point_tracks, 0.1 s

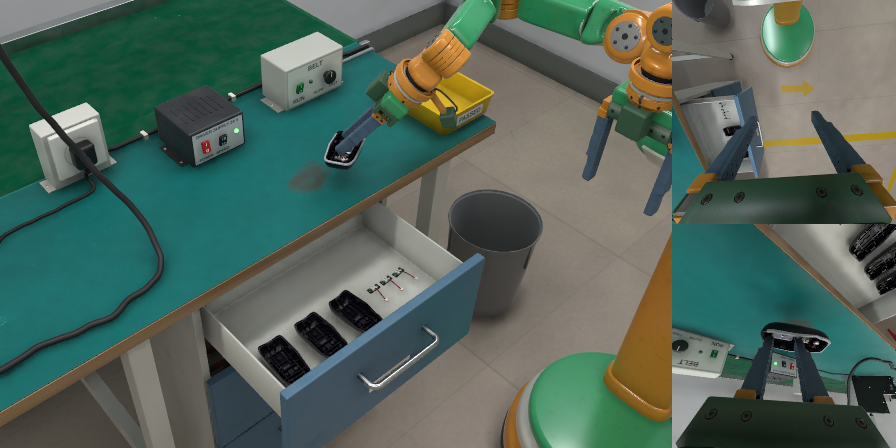R 18 -136 1209, -61 47 64, -27 64 -72, 30. L 365 -47 955, -2 73 68, 66 52 -54, 80. Camera 961, 2 -73 -68
0: (395.0, 96.7, 1.132)
1: (350.0, 130.7, 1.227)
2: (342.0, 148.1, 1.191)
10: (648.5, 107.8, 0.873)
11: (654.9, 206.0, 0.928)
12: (586.8, 167.6, 0.982)

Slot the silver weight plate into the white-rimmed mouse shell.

0: (390.0, 104.7, 1.116)
1: (353.3, 133.9, 1.223)
2: (337.2, 150.0, 1.188)
10: (646.9, 108.0, 0.874)
11: (653.4, 206.2, 0.929)
12: (585.5, 167.8, 0.982)
